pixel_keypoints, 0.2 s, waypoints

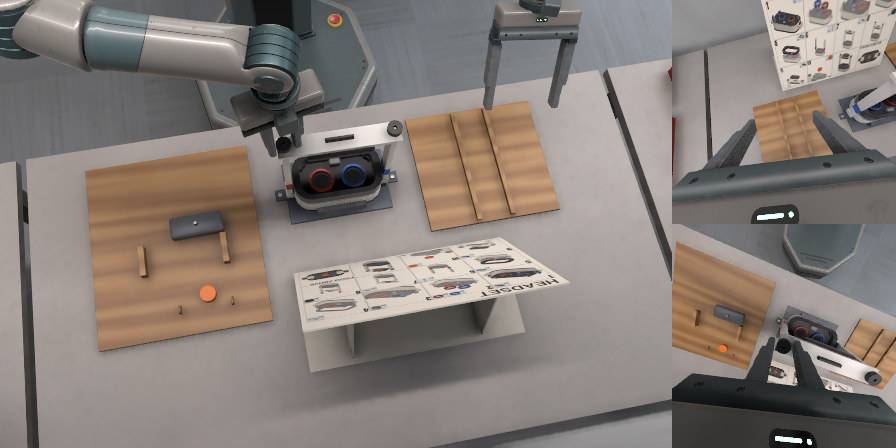R -88 -135 1066, -2 30 95, 92 -37 13, 34. L 326 -218 1119, 0 79 61, -100 4 -4, 105. Camera 1218, 2 -30 -95

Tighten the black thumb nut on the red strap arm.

R442329500439391499455367501 L695215500
